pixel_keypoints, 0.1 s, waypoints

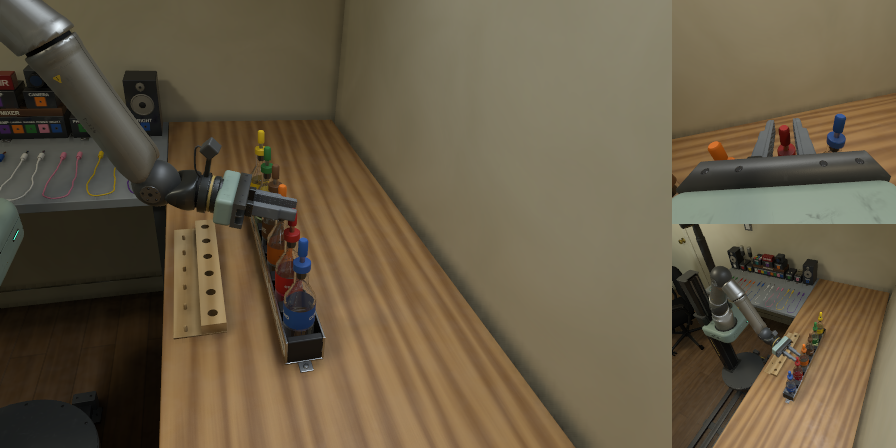R -81 -26 818, 97 19 18, 5 54 -84, 25. Base. Camera 655, 9 -84 -53

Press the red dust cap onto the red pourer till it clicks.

R383445493453457492452476491 B500500500
